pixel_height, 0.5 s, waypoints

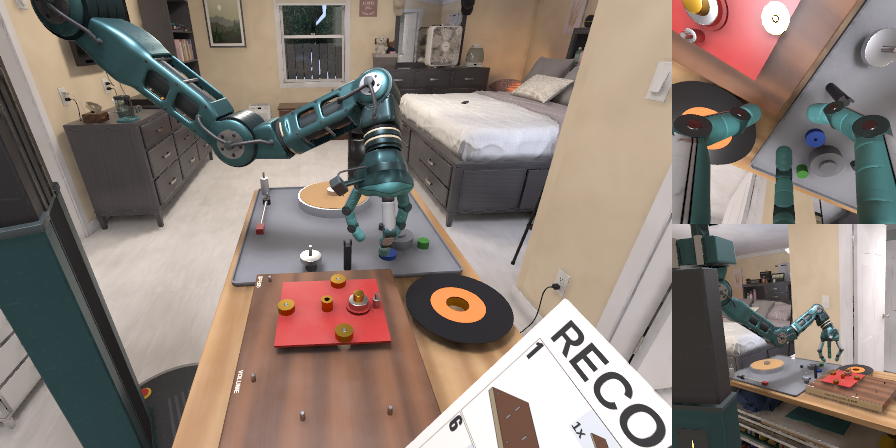R 74 314 538, 0 100 0, -11 0 99, 52, tips 0 -34 153, 30 17 152, -29 17 153. Base. Camera 423, 0 47 88, 100 1 0

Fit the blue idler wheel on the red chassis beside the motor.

R388236054500527500499t500501500i499499500m499500500 B500500500
